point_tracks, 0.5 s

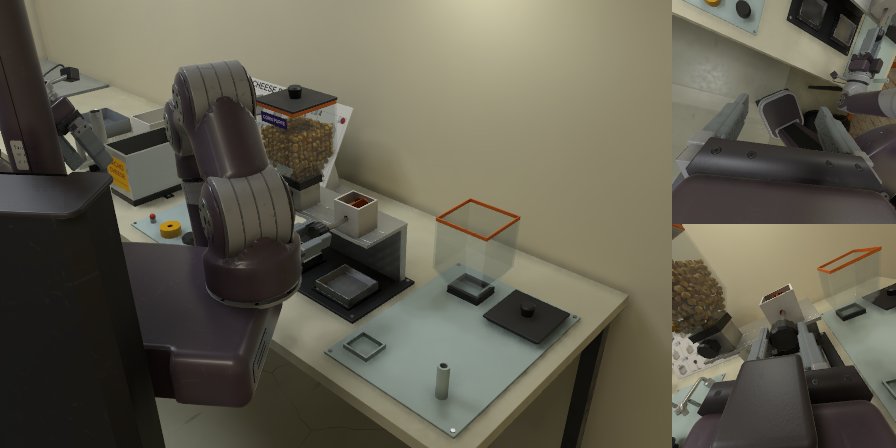R -38 19 1228, 72 -34 61, 68 54 -50, 39. L -452 -116 1158, 43 72 54, 76 4 -65, 94. Base. Camera 792, -2 -87 -49
0: (266.9, 256.2, 1.156)
1: (305.4, 224.9, 1.243)
2: (325.4, 241.4, 1.214)
10: (42.8, 106.1, 1.093)
11: (103.9, 158.8, 1.121)
12: (72.5, 160.6, 1.195)
base: (0.000, 0.000, 0.000)

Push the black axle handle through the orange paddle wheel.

0: (273.1, 253.6, 1.164)
1: (312.3, 224.0, 1.250)
2: (329.1, 237.6, 1.225)
10: (42.9, 106.1, 1.093)
11: (104.0, 158.9, 1.121)
12: (72.6, 160.6, 1.195)
